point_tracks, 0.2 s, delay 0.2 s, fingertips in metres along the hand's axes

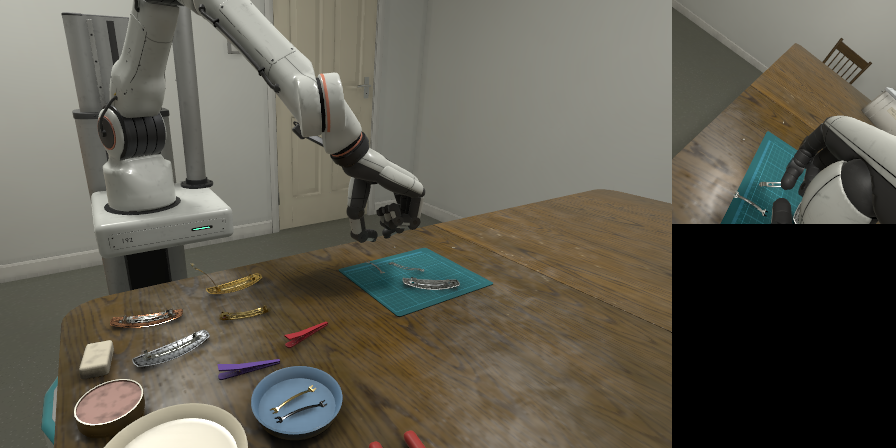R 85 32 777, 0 93 37, 88 -18 43, 3, tips 24 49 155, 26 85 157, 9 61 105, -14 57 94, -31 56 84. Camera 368, 2 -94 -35
0: (382.0, 178.6, 0.733)
1: (374.5, 241.1, 0.773)
2: (384.6, 238.7, 0.782)
3 thumb: (0.024, 0.049, 0.155)
4 index: (0.026, 0.085, 0.157)
5 middle: (0.009, 0.061, 0.105)
6 ring: (-0.014, 0.057, 0.094)
7 little: (-0.031, 0.056, 0.084)

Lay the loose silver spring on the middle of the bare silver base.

0: (378.7, 189.3, 0.749)
1: (371.7, 250.0, 0.788)
2: (381.4, 247.6, 0.798)
5 middle: (0.009, 0.062, 0.106)
7 little: (-0.030, 0.056, 0.084)
